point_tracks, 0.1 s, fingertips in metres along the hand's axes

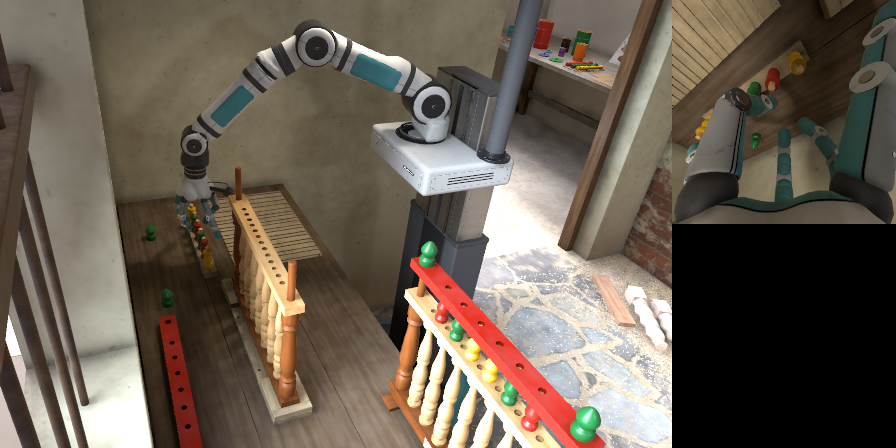R -408 -9 1581, -12 85 51, -90 12 -41, 37, tips 0 -26 146, 112 -37 130, 16 22 146, -15 22 146, -113 -36 129. Base. Camera 1004, 7 -85 -52
0: (194.3, 183.2, 1.520)
1: (204.7, 218.7, 1.593)
2: (184.9, 221.0, 1.569)
3 thumb: (0.000, -0.026, 0.146)
4 index: (0.112, -0.037, 0.130)
5 middle: (0.016, 0.022, 0.146)
6 ring: (-0.015, 0.022, 0.146)
7 little: (-0.113, -0.036, 0.129)
base: (0.000, 0.000, 0.000)

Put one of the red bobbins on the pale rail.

0: (199.2, 187.4, 1.543)
1: (210.7, 222.0, 1.616)
2: (191.2, 224.6, 1.594)
3 thumb: (0.000, -0.027, 0.146)
4 index: (0.113, -0.036, 0.129)
7 little: (-0.112, -0.036, 0.130)
